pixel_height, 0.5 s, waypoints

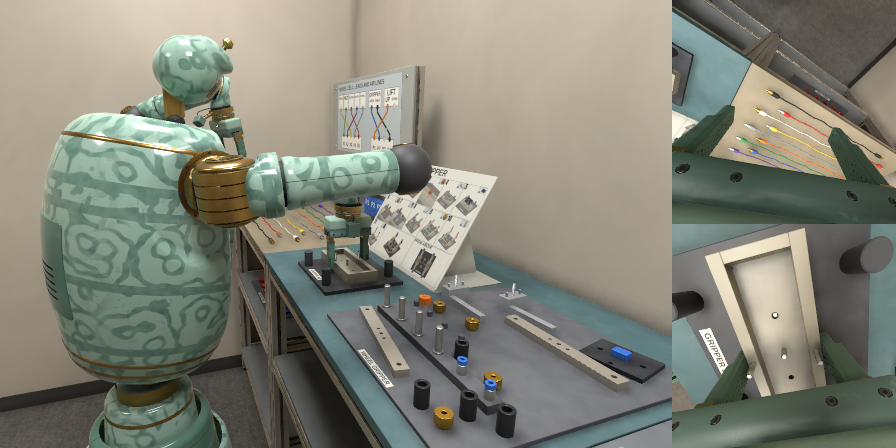R 30 352 1034, 0 100 1, 94 0 35, 76. L -304 115 1270, 16 98 13, -65 0 76, 110. Base. Camera 388, 0 24 97, 100 0 0

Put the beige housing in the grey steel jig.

R346262033500500500490 L233159273
